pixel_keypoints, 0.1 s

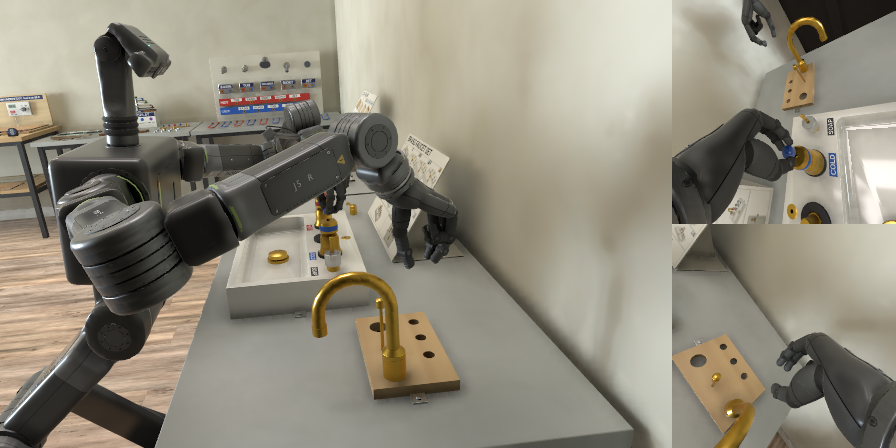R 130 49 737, 7 94 34, 87 -22 43, 27, tips 15 26 125, 24 68 126, 6 68 125, -10 41 66, -21 39 60. L -18 -39 1097, 6 94 33, -58 -23 78, 15, tips 15 -31 125, 24 -61 125, 6 -61 126, -10 -43 56, -22 -42 51. Base. Camera 519, -6 -94 -33

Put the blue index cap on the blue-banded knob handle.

R583433500572552501594541499t500500500i500499500m500500500r500500500l500500500 L486396502488472497492475507t501492497i499505499m500505498r500501500l500500500 B500500500
